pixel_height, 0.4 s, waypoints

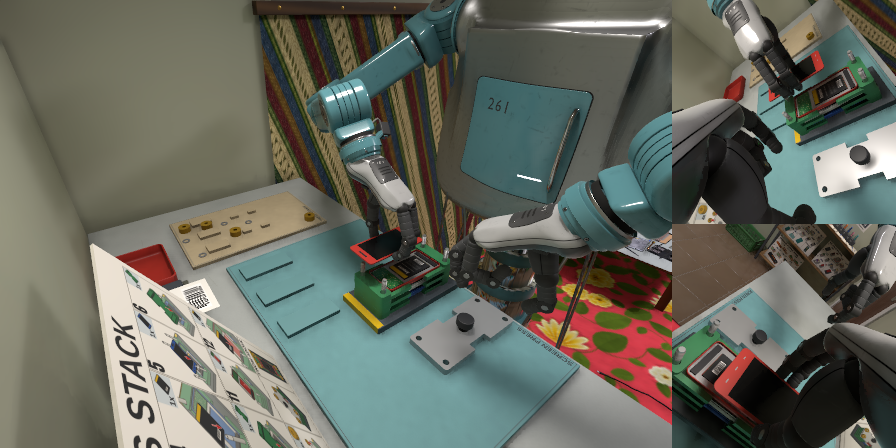R 84 320 475, 0 100 0, 57 0 -82, 51, tips 15 14 124, 21 80 125, 4 80 125. L 190 292 318, 0 100 0, 82 0 -57, 40, tips 15 -9 116, 15 -84 117, 6 -44 74. Base. Camera 443, 0 52 86, 100 0 0

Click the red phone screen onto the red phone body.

R406258088500500499485t500509499i500495499m500498499 L492294151500500500499t500500500i500500500m500500499
